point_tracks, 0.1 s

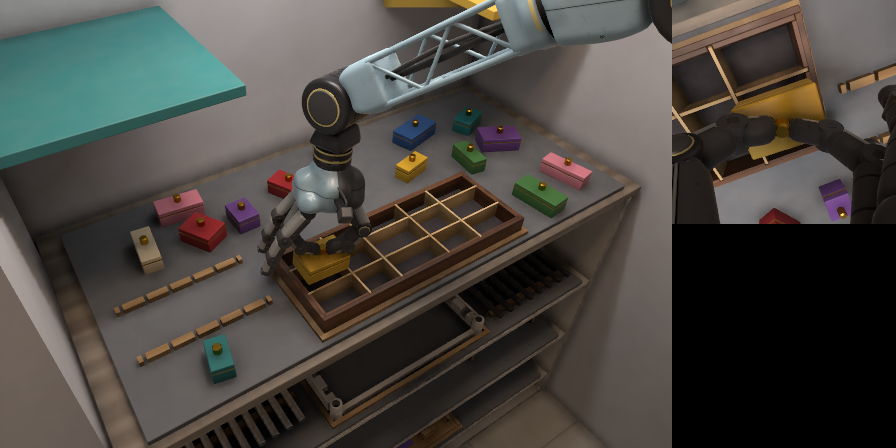R -25 47 971, -11 81 57, -97 4 -24, 9, tips 0 -19 157, 30 96 176, 0 13 160, -30 95 176. Camera 793, 0 -74 -67
0: (327.3, 191.3, 0.902)
1: (328.6, 249.9, 0.974)
2: (312.3, 250.8, 0.967)
3: (0.000, -0.019, 0.157)
4: (0.030, 0.096, 0.176)
5: (0.000, 0.013, 0.160)
6: (-0.030, 0.095, 0.176)

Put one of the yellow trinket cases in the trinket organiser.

0: (327.6, 192.2, 0.901)
1: (326.2, 251.0, 0.972)
2: (314.8, 251.5, 0.967)
3: (0.000, -0.010, 0.153)
4: (0.030, 0.094, 0.176)
5: (0.000, -0.003, 0.151)
